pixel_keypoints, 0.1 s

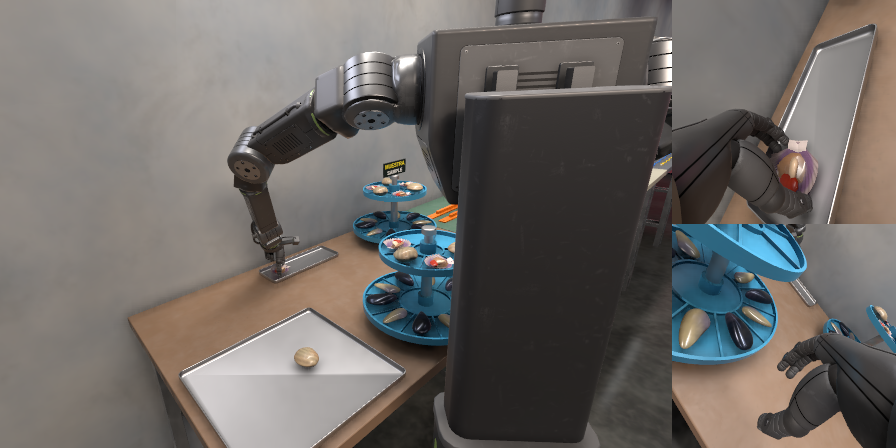R 425 72 977, 5 93 36, -87 -14 48, 49, tips 13 9 104, 20 70 105, 5 70 105, -8 34 55, -18 33 50. L -179 140 1195, 5 93 37, 8 37 -93, 56, tips 12 -5 105, 20 -73 105, 5 -73 106, -8 -34 54, -18 -33 48. Base. Camera 566, -5 -93 -35

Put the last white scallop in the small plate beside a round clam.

R665475500676543498644536502t500500500i500500500m500500500r500500500l500500500 L440503493443562498445548487t500497500i500503500m500501500r500499498l500500499 B500500500
